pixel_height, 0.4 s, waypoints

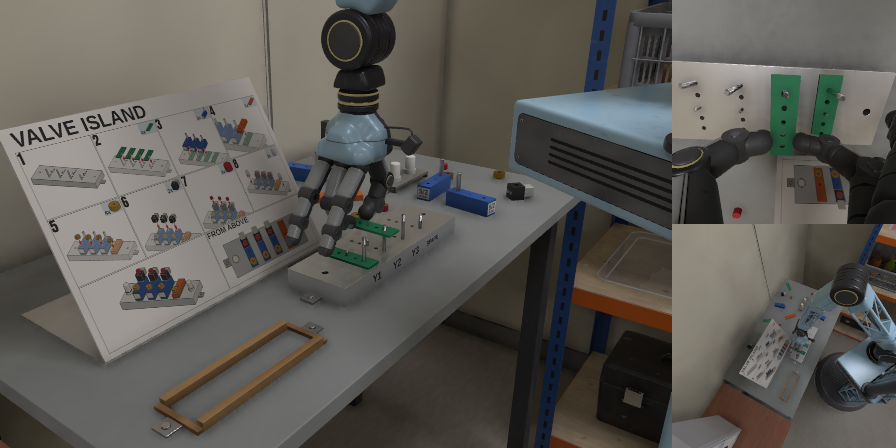R 29 394 939, -1 100 -1, -60 -1 -80, 20, tips 0 -24 158, 30 115 164, 0 19 160, -30 115 164. Base. Camera 460, 0 39 92, 100 1 0

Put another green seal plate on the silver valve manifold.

R356231049500500500485t500502499i500500500m500497499r500500500 B500500500
